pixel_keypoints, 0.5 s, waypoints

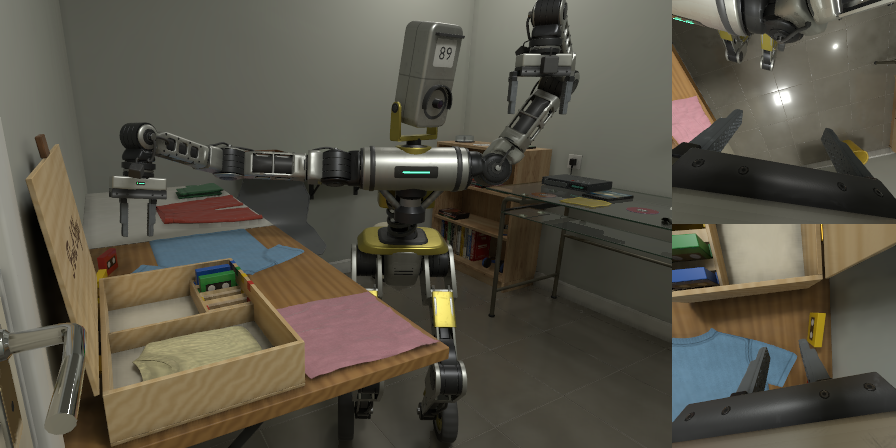R -444 16 982, -5 100 8, -82 0 -57, 41. L 475 -271 1036, -1 96 27, 100 1 -2, 110. Base. Camera 423, 1 -96 -27

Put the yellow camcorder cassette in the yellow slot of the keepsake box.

R281453503285536480255528497 L705247500
